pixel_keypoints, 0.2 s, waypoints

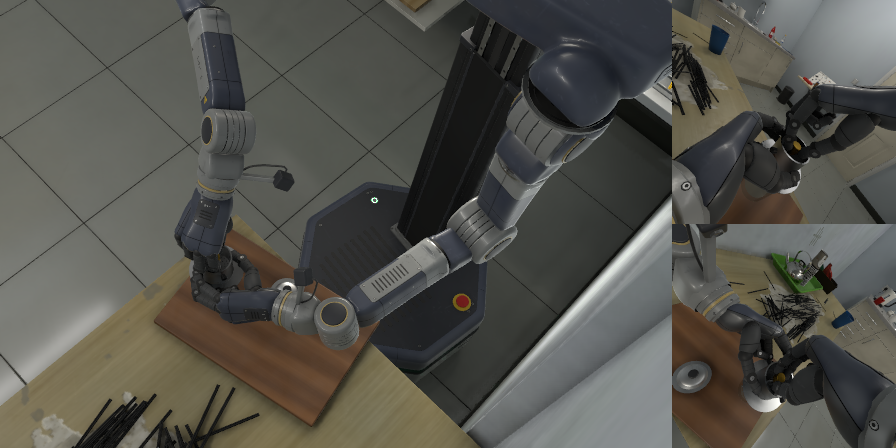R -202 54 1312, -9 45 89, -32 83 -45, 8, tips 15 34 125, 24 58 126, 6 57 126, -10 40 66, -21 39 59. L -202 70 1333, -50 -61 61, 86 -42 30, 50, tips 15 -14 124, 23 -79 125, 6 -79 125, -10 -43 56, -22 -42 51. Base. Camera 1363, 9 -45 -89

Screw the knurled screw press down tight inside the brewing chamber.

R375498500382540499377554502t502524491i498490496m499492496r500500497l501500497 L412631500396550498367570502t501478496i499512498m500510498r500500500l500500500 B500500500
